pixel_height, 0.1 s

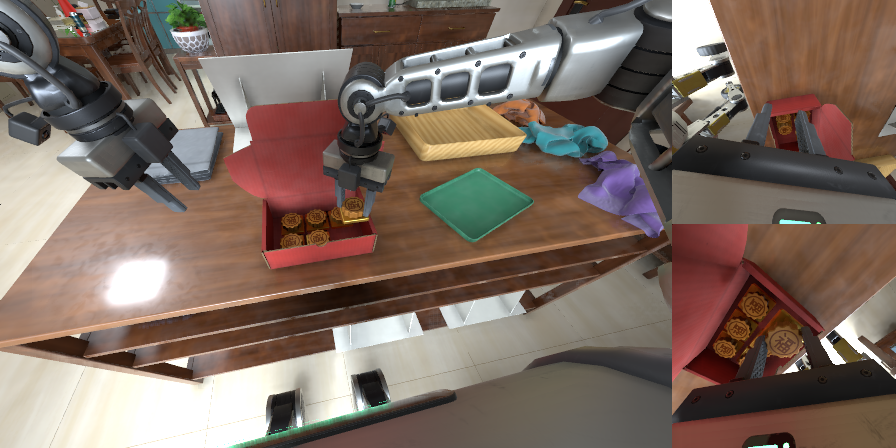R 37 328 323, 0 100 0, 90 0 -44, 48. L -241 242 263, 15 98 12, 16 -14 98, 34. Base. Head -12 50. Camera 439, 0 77 64, 100 0 0

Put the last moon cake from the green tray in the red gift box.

R346221067500500501494 L182193197 B500500500 E501500
